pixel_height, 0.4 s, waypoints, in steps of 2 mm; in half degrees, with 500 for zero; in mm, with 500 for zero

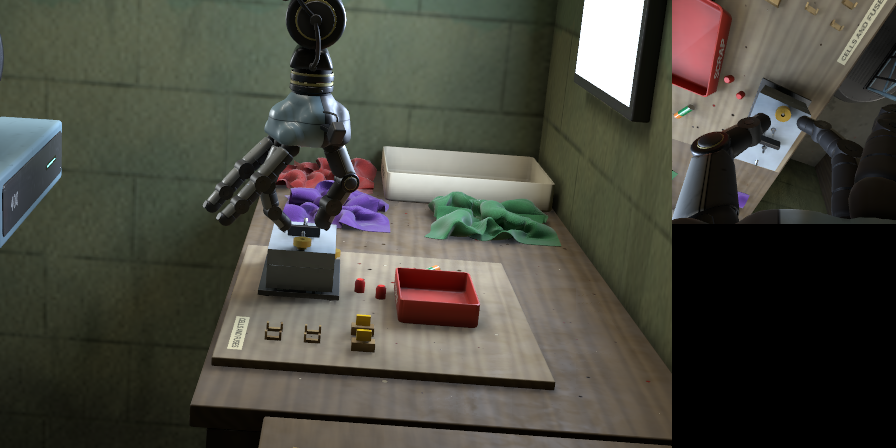R -17 396 1533, 0 100 1, -93 1 -37, 35, tips 0 -30 175, 30 123 159, 0 28 178, -30 125 157. Camera 1326, 2 26 97, 100 -7 0

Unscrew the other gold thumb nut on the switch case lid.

R301234450500500500501t500499500i500503497m500501500r500500500
